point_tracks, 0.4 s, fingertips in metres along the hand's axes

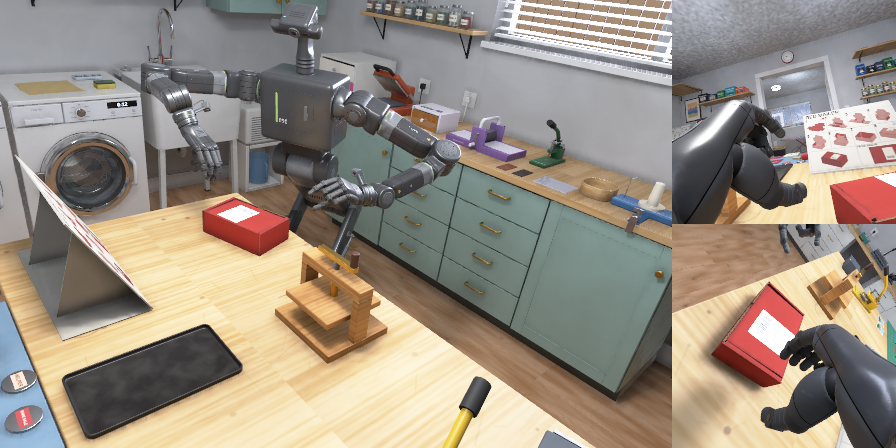R -392 -157 1488, -13 91 39, 85 31 -43, 63, tips 15 8 124, 21 86 125, 4 85 125, -13 86 122, -28 88 109. L -59 -68 1394, -89 43 -15, 10 51 85, 41, tips 15 -8 124, 15 -85 126, 7 -43 75, -10 -41 66, -21 -39 59. Base. Camera 1522, 10 -88 -46
0: (205.1, 131.0, 1.441)
1: (194.0, 166.8, 1.506)
2: (214.2, 174.1, 1.470)
3 thumb: (0.015, 0.008, 0.124)
4 index: (0.021, 0.086, 0.125)
5 middle: (0.004, 0.085, 0.125)
6 ring: (-0.013, 0.086, 0.122)
7 little: (-0.028, 0.088, 0.109)
10: (352.1, 181.1, 1.412)
11: (315.6, 204.7, 1.420)
12: (312.6, 192.6, 1.368)
13 thumb: (0.015, -0.008, 0.124)
14 index: (0.015, -0.085, 0.126)
15 middle: (0.007, -0.043, 0.075)
16 ring: (-0.010, -0.041, 0.066)
17 little: (-0.021, -0.039, 0.059)
base: (0.000, 0.000, 0.000)

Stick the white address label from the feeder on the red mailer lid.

0: (195.9, 121.6, 1.473)
1: (185.5, 157.0, 1.539)
2: (205.1, 163.9, 1.503)
4 index: (0.021, 0.085, 0.125)
5 middle: (0.004, 0.086, 0.125)
7 little: (-0.027, 0.088, 0.110)
10: (356.9, 180.7, 1.407)
11: (320.3, 204.4, 1.415)
12: (317.5, 192.2, 1.363)
14 index: (0.015, -0.086, 0.126)
16 ring: (-0.010, -0.041, 0.065)
17 little: (-0.021, -0.039, 0.060)
